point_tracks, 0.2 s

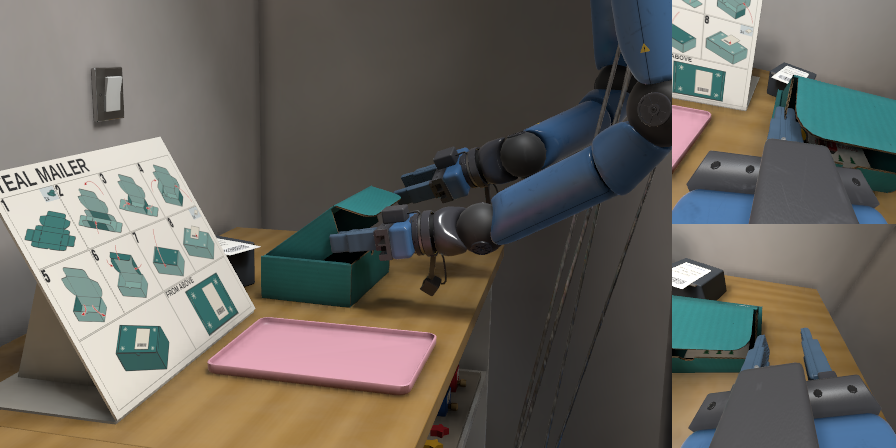R 126 -63 1549, -83 24 50, 31 -55 77, 45. L 6 28 1347, -94 10 32, 29 -23 93, 2. Camera 401, 0 -98 -20
0: (466.0, 170.2, 1.488)
1: (400.8, 197.5, 1.524)
2: (409.7, 178.7, 1.574)
10: (413.3, 234.0, 1.309)
11: (340.5, 239.4, 1.357)
12: (336.6, 242.9, 1.337)

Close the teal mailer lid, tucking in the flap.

0: (456.2, 142.0, 1.463)
1: (396.7, 183.6, 1.500)
2: (401.6, 157.1, 1.553)
10: (412.9, 234.5, 1.309)
11: (340.0, 239.8, 1.356)
12: (336.4, 243.1, 1.337)
